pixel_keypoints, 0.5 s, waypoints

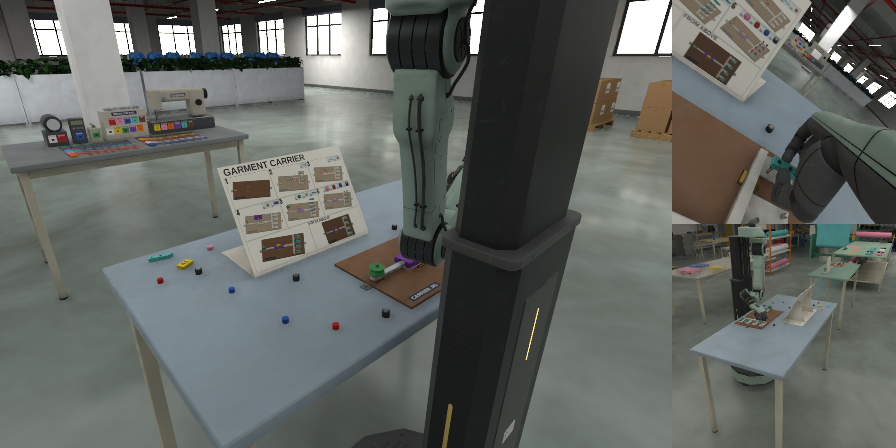R 290 -1 1259, -4 89 45, -60 -38 71, 2, tips 22 40 128, 24 68 131, 8 54 76, -13 51 67. Base. Camera 1387, 0 -92 -40

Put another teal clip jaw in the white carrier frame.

R594451503591503507588501501t501506498i501494497m500500500r500499500 B500500500
